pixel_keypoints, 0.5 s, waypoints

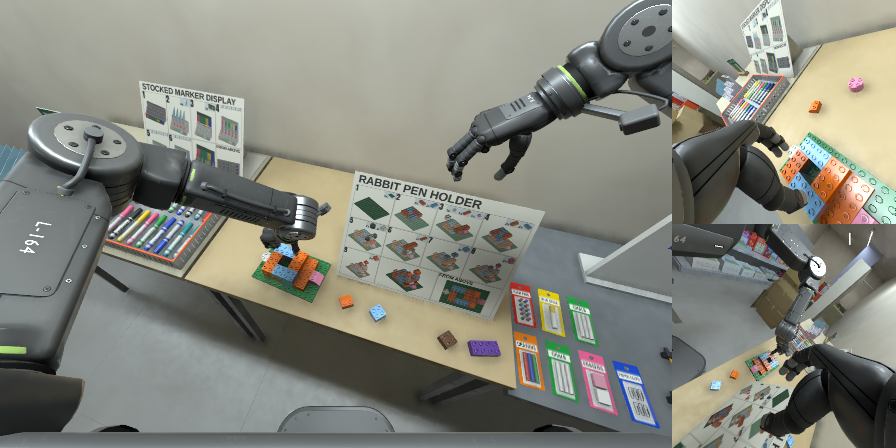R 220 -79 416, 0 62 79, -100 -5 4, 51, tips 13 8 105, 20 71 105, 6 71 105, -8 34 55, -18 33 50. L -126 55 680, 6 65 76, 80 42 -43, 51, tips 13 -7 104, 20 -72 105, 6 -71 105, -8 -34 55, -18 -32 50. Base. Head 0 52. Camera 702, 0 -62 -79

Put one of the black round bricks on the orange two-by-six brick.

R682309501666425501616422501t500500500i501501500m500500500r500500500l501500499 L464417333474502339467463377t500500500i500500500m500499500r500500500l500500499 E501501
